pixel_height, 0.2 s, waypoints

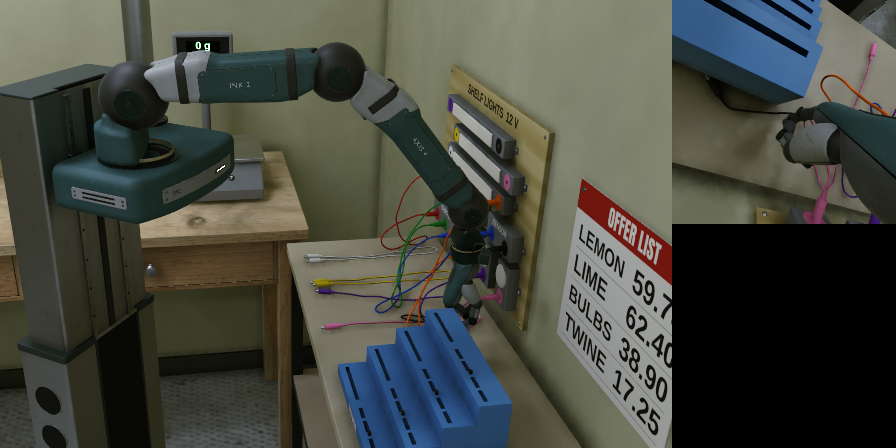R 307 775 1282, 66 75 -10, -73 67 15, 0, tips 33 78 94, 29 110 121, 5 41 64. Base. Camera 854, 1 41 91, 100 -2 0

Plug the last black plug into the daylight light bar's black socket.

R484324073500500500500t500500501i500501500m500500500 B500500500
